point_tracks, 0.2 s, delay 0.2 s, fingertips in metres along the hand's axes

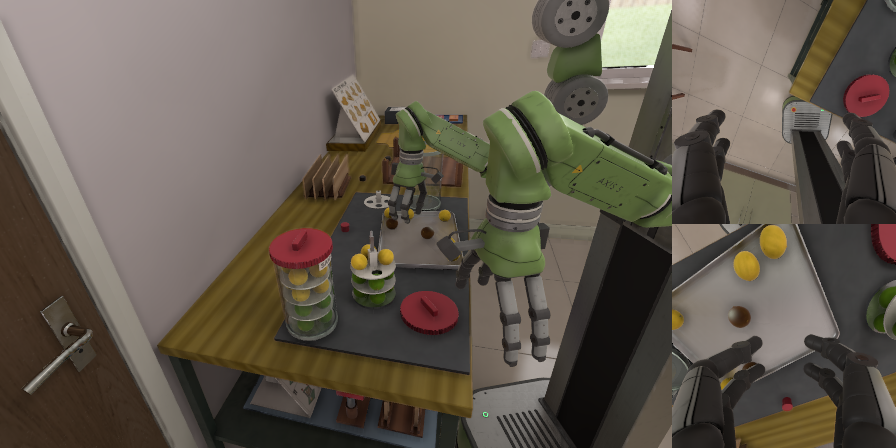R 198 -32 1043, 2 88 48, -62 39 -68, 46, tips 18 -31 146, 18 31 147, -18 31 146, -18 -31 146. L 225 124 529, 8 86 50, -13 -48 87, 126, tips 18 74 147, 18 -74 147, -18 -74 147, -18 74 147. Base. Camera 632, -8 -86 -50
0: (409.1, 170.8, 0.986)
1: (411.7, 207.3, 1.066)
2: (400.1, 216.1, 1.020)
3 thumb: (0.018, -0.031, 0.146)
4 index: (0.018, 0.031, 0.147)
5 middle: (-0.018, 0.031, 0.146)
6 ring: (-0.018, -0.031, 0.146)
10: (506.9, 239.2, 0.469)
11: (471.5, 279.1, 0.592)
12: (523.7, 351.4, 0.466)
13 thumb: (0.018, 0.074, 0.147)
14 index: (0.018, -0.074, 0.147)
15 middle: (-0.018, -0.074, 0.147)
16 ring: (-0.018, 0.074, 0.147)
base: (0.000, 0.000, 0.000)

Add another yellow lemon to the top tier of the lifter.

0: (409.8, 165.4, 1.091)
1: (417.5, 199.8, 1.161)
2: (399.4, 204.9, 1.139)
10: (507.0, 239.1, 0.470)
11: (471.6, 279.1, 0.592)
12: (523.9, 351.3, 0.466)
